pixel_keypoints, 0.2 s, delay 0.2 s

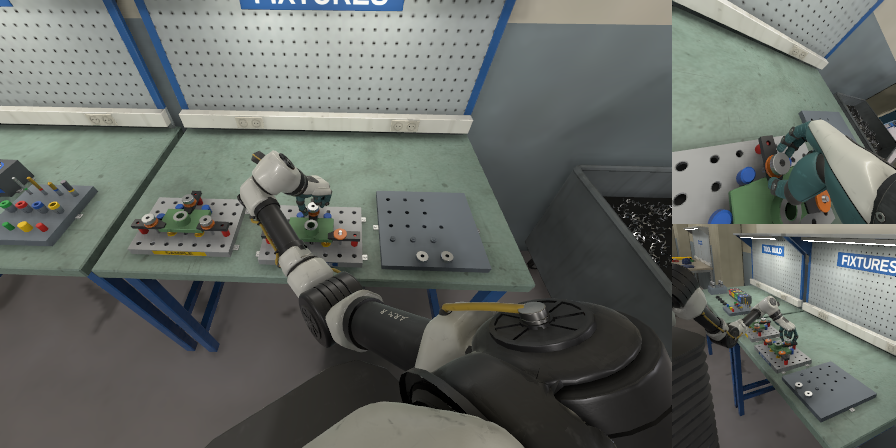R -65 -48 804, -1 64 77, 71 -54 46, 38, tips 16 20 125, 24 73 125, 6 73 125, -10 40 60, -22 40 53. Base. Head -30 50. Camera 1535, 0 -64 -77

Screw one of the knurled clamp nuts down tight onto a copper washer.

R474423501478482497476464504t499500500i500499500m500501500r500500503l501499506 B500500500
